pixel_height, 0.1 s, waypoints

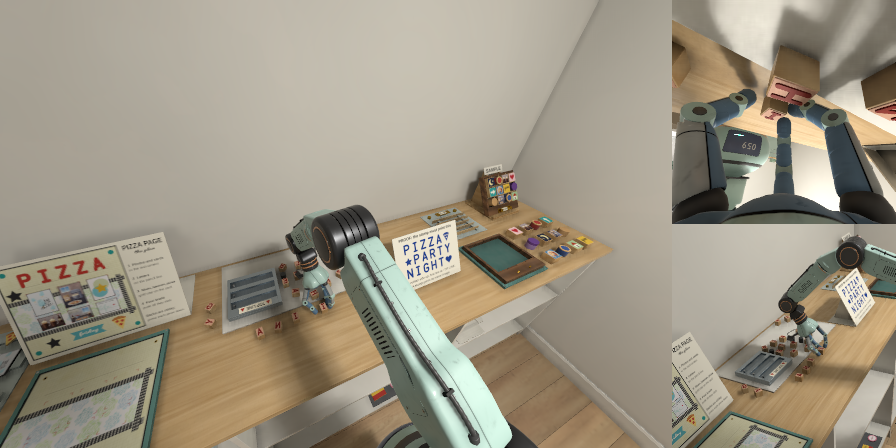R -35 713 447, 34 85 -40, 88 -14 45, 31, tips 0 -43 147, 12 7 146, -12 7 146. Base. Camera 736, 0 62 79, 100 0 0

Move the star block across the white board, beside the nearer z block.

R325298058500500500499t500500500i500500500m500500500 B499500500
